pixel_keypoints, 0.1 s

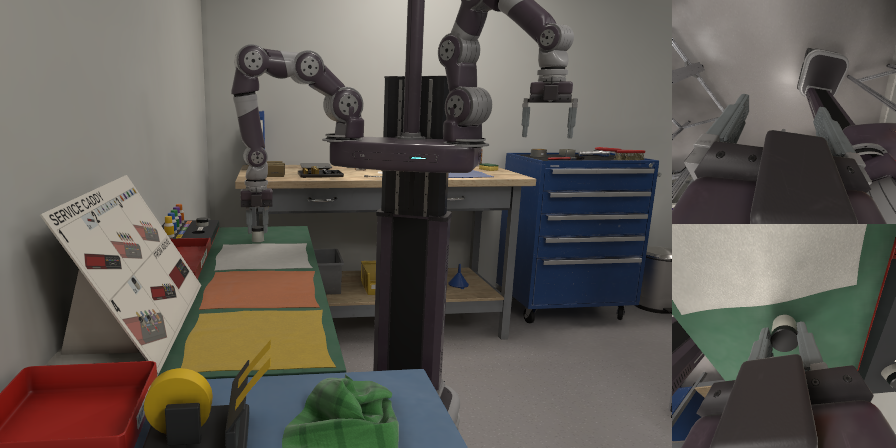R -242 15 1673, 0 97 22, -99 2 -12, 37. L 526 -227 1348, 0 97 22, -93 -8 35, 94. Base. Camera 431, 1 -97 -22

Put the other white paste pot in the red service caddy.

R420440497428497497413497498 L713289500 B500500500
